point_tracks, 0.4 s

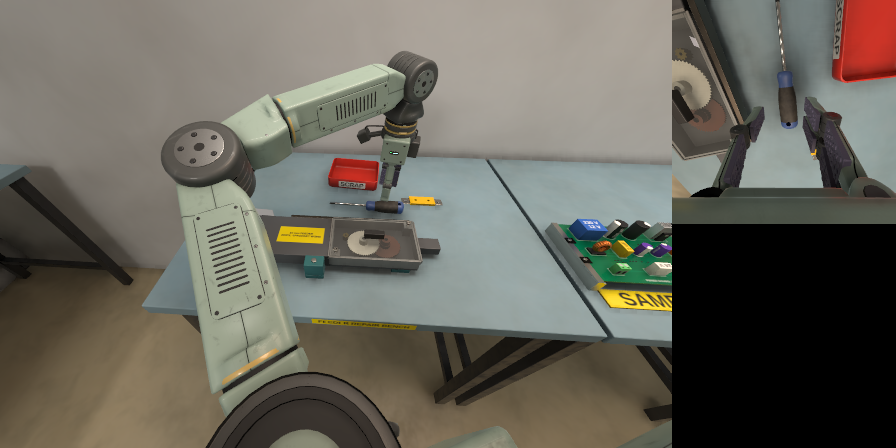R 128 -93 614, -1 67 74, 28 -71 65, 51. Base. Head -17 45. Camera 457, 0 -71 -71
0: (395.5, 141.9, 0.525)
1: (384.2, 194.8, 0.591)
2: (388.1, 177.4, 0.637)
base: (0.000, 0.000, 0.000)
head: (-0.296, 0.786)

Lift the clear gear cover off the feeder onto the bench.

0: (393.6, 163.9, 0.444)
1: (369.0, 206.1, 0.543)
2: (393.5, 191.2, 0.561)
